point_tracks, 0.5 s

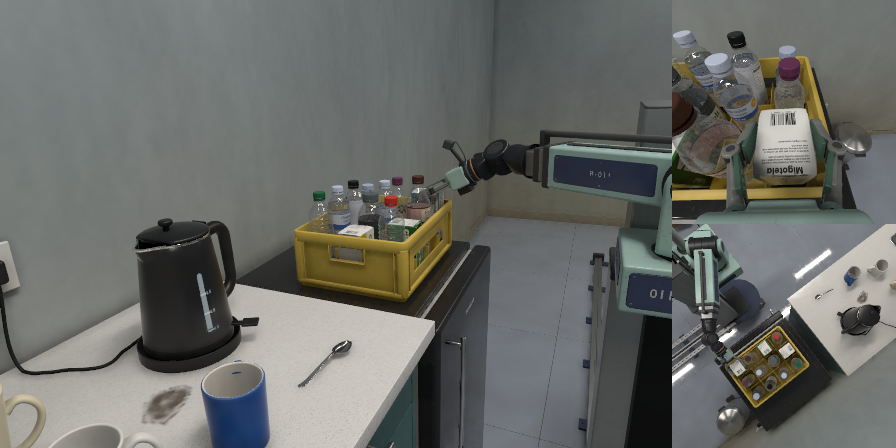R 252 -88 1360, -76 37 54, 47 -28 84, 64. Base. Camera 455, -6 -95 -30
0: (462.4, 174.2, 1.295)
1: (419.4, 195.4, 1.325)
2: (428.7, 188.7, 1.396)
base: (0.000, 0.000, 0.000)

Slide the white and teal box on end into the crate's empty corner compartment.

0: (462.3, 186.7, 1.305)
1: (420.0, 207.6, 1.337)
2: (428.7, 200.7, 1.404)
